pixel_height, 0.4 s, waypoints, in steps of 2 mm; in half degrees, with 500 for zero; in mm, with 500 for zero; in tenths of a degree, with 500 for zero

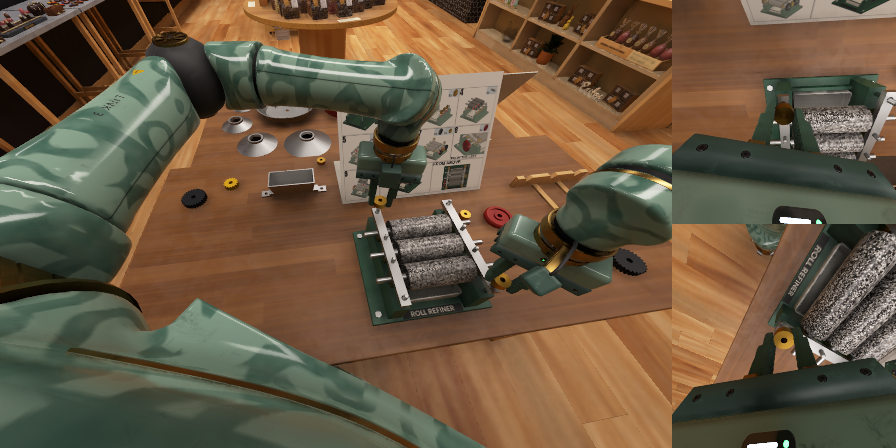R 284 366 142, 0 100 0, -80 0 60, 25. L 93 353 311, 0 100 0, 99 0 -13, 25. Base. Camera 1319, 0 82 58, 100 0 0

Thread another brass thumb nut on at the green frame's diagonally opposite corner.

R502279477500500500490 L379201479500500500475 B500500500
